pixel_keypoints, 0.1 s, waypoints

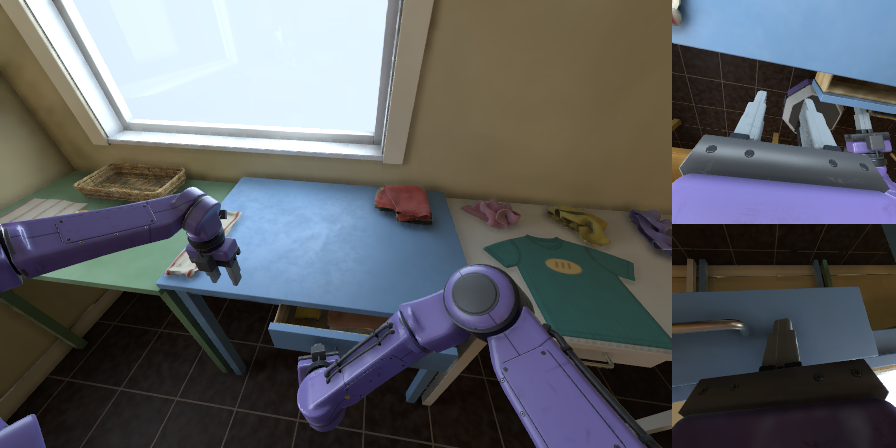R -47 338 666, -10 7 99, -99 9 -11, 0. L -273 132 621, -1 75 66, 99 10 -10, 45. Base. Head 9 41. Camera 1452, 0 -75 -66

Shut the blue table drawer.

R488705577489664563482665564 L375527506403580505379575505 B500500500 E498500
